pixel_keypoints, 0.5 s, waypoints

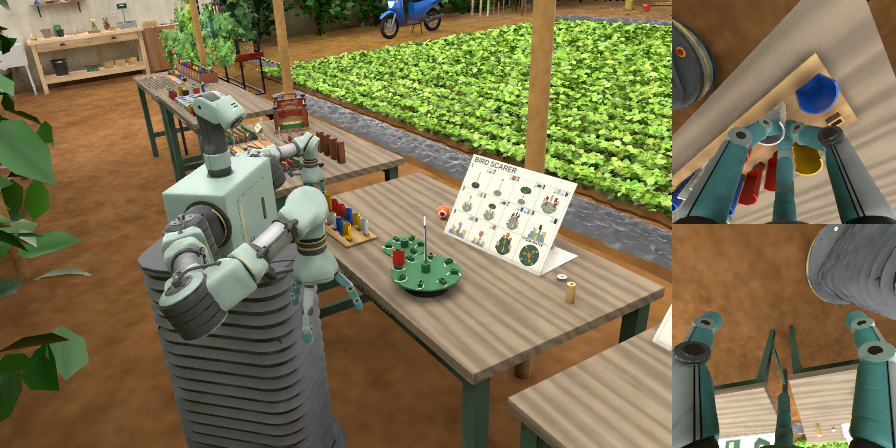R -33 185 1189, 10 90 42, 28 -43 86, 142, tips 0 -82 147, 71 41 147, -71 41 147. L -85 -92 2291, 8 90 42, -29 -38 88, 0, tips 0 7 145, 7 -5 147, -6 -2 145. Base. Camera 942, -9 -90 -42

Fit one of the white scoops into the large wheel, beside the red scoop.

R477556500471665500495600500 L474403487475443492479449483t500480486i472518475m525511480 B500500500
